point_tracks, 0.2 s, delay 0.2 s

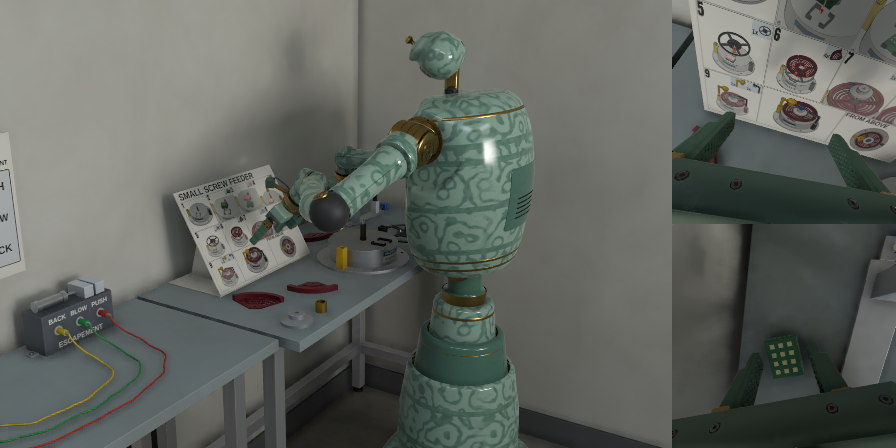R 21 -53 2777, -7 85 52, 98 16 -13, 53. L -190 27 2112, -59 61 52, 47 -27 84, 110. Base. Camera 784, 0 -96 -29
0: (343.4, 179.1, 2.714)
1: (331.1, 206.7, 2.782)
2: (350.7, 209.9, 2.772)
10: (290.2, 205.3, 2.049)
11: (278.4, 226.3, 2.167)
12: (252.5, 239.4, 2.058)
base: (0.000, 0.000, 0.000)

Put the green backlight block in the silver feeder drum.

0: (343.3, 179.1, 2.714)
1: (334.7, 207.4, 2.780)
2: (347.0, 209.4, 2.774)
10: (290.3, 205.3, 2.049)
11: (278.4, 226.3, 2.167)
12: (252.5, 239.4, 2.058)
